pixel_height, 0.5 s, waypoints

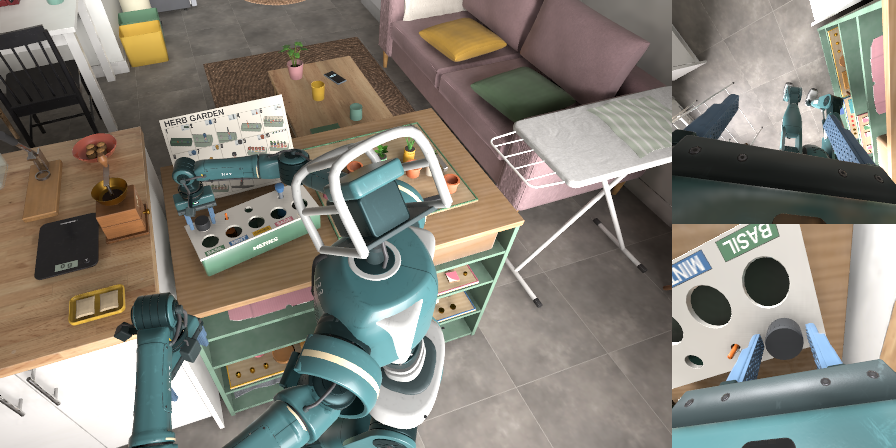R -428 1056 955, 0 100 0, -92 0 -38, 55. L -311 879 405, 0 100 0, 31 0 95, 110. Base. Camera 1174, -1 75 67, 100 2 0

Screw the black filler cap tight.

R201221118500445500500 L187366295 B500500500
